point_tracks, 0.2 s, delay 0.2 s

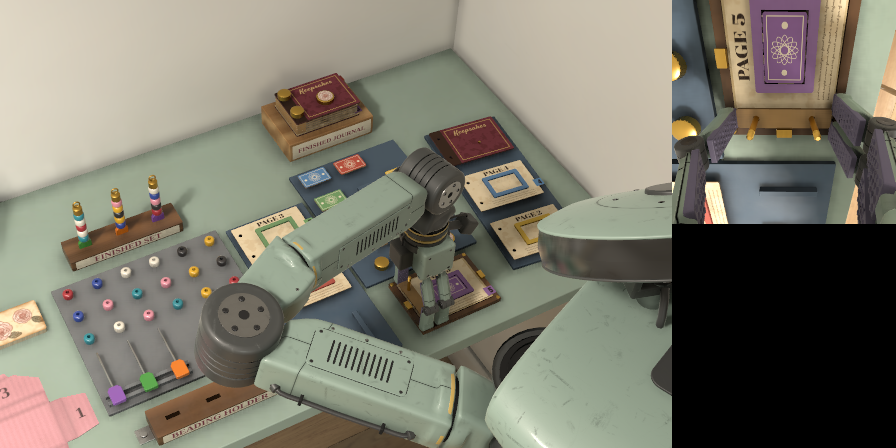R 121 108 1665, -2 67 74, 48 66 -58, 81. Base. Camera 1328, 2 -67 -74
0: (422.5, 242.2, 1.577)
1: (399.2, 272.2, 1.695)
2: (434.3, 319.3, 1.636)
base: (0.000, 0.000, 0.000)

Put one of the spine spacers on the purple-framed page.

0: (422.5, 242.1, 1.576)
1: (396.6, 268.7, 1.699)
2: (437.0, 322.8, 1.632)
